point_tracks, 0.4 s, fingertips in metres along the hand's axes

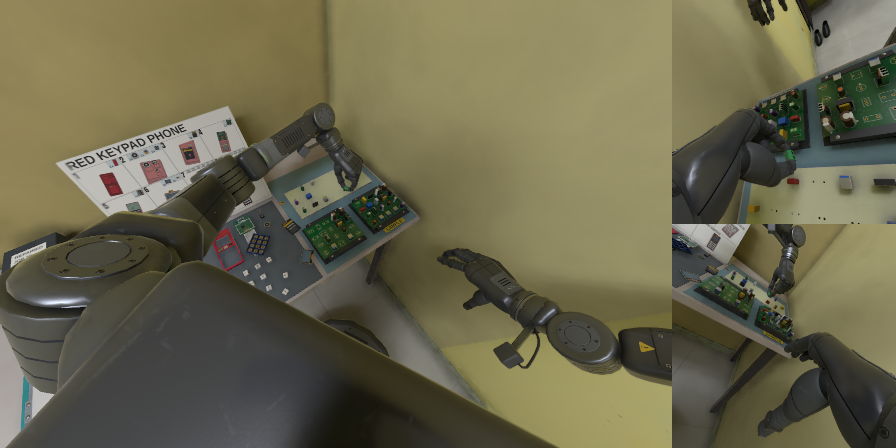R 281 135 527, -11 28 95, -37 -90 22, 96, tips 15 -12 123, 21 106 124, 4 106 125, -13 107 122, -28 104 102. L 35 -123 735, 1 53 85, -84 -45 29, 3, tips 15 -35 125, 16 -60 125, 7 -45 63, -10 -42 56, -22 -42 51. Base. Head 26 57. Camera 1425, -1 -53 -85
0: (494.8, 278.3, 0.413)
1: (466.7, 304.6, 0.515)
2: (442.5, 257.4, 0.540)
3 thumb: (0.015, -0.012, 0.123)
4 index: (0.021, 0.106, 0.124)
5 middle: (0.004, 0.106, 0.125)
6 ring: (-0.013, 0.107, 0.122)
7 little: (-0.028, 0.104, 0.102)
10: (347.0, 157.1, 0.633)
11: (342.7, 184.1, 0.739)
12: (348.7, 186.9, 0.732)
13 thumb: (0.015, -0.035, 0.125)
14 index: (0.016, -0.060, 0.125)
15 middle: (0.007, -0.045, 0.063)
16 ring: (-0.010, -0.042, 0.056)
17 little: (-0.022, -0.042, 0.051)
base: (0.000, 0.000, 0.000)
head: (0.450, 0.999)

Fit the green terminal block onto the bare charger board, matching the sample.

0: (494.8, 278.4, 0.413)
1: (466.6, 304.7, 0.515)
2: (442.4, 257.5, 0.540)
10: (335.2, 168.0, 0.611)
11: (334.0, 193.6, 0.718)
12: (336.5, 198.1, 0.708)
13 thumb: (0.016, -0.047, 0.120)
14 index: (0.017, -0.049, 0.122)
16 ring: (-0.011, -0.044, 0.055)
17 little: (-0.022, -0.041, 0.051)
